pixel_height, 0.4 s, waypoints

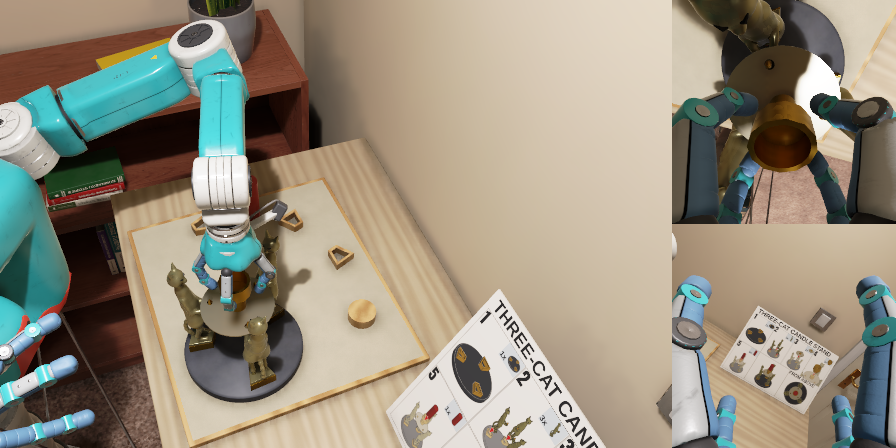R -215 541 288, 86 7 50, 47 25 -85, 126, tips 0 -73 123, 72 0 123, 0 72 123, -72 0 123. L -133 829 628, 0 100 -1, 100 0 -8, 56, tips 0 35 123, 34 0 123, 0 -35 123, -34 0 123. Base. Camera 1024, 2 74 67, 100 -2 0

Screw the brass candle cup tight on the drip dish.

R073396483 L235284195501403501501t500500500i500500500m500500500r500500500 B500500500
